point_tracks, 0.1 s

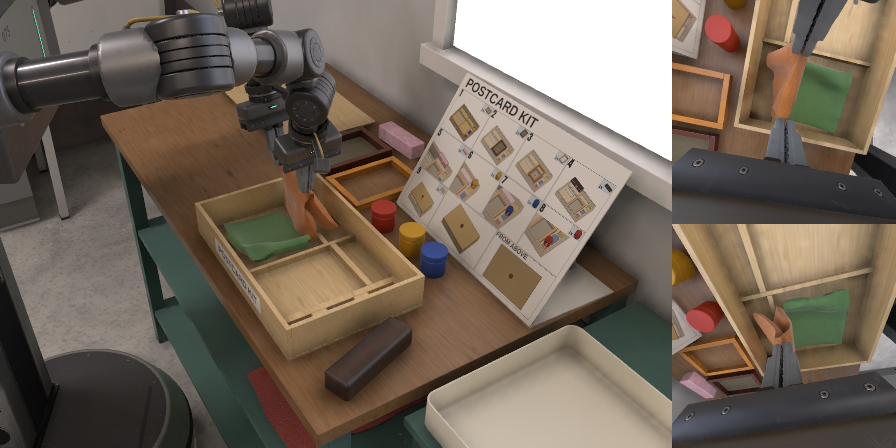R -56 -74 1301, -7 63 77, -87 34 -36, 2. L -109 -128 1376, 18 90 41, -87 34 -36, 2. Base. Camera 842, 0 -81 -59
0: (307.4, 135.3, 1.208)
1: (309.8, 181.0, 1.305)
2: (299.3, 184.8, 1.297)
10: (265.3, 97.1, 1.327)
11: (273.7, 158.6, 1.372)
12: (284.1, 155.1, 1.380)
base: (0.000, 0.000, 0.000)

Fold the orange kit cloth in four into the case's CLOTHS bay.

0: (288.2, 150.7, 1.204)
1: (294.9, 194.1, 1.302)
2: (285.3, 198.2, 1.295)
10: (247.7, 110.7, 1.323)
11: (259.4, 171.4, 1.370)
12: (271.1, 166.7, 1.378)
